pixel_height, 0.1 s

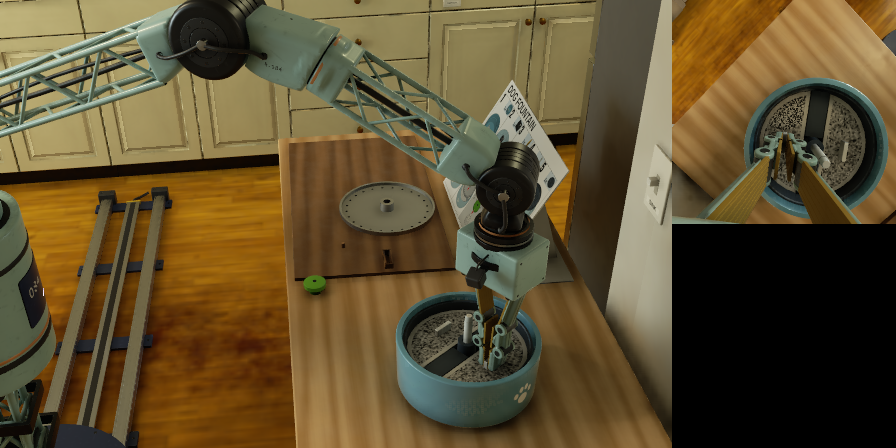R 229 975 1070, 0 100 0, -67 0 74, 7. Base. Camera 1079, -2 55 83, 100 3 0

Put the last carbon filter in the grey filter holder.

R492352102500500500514
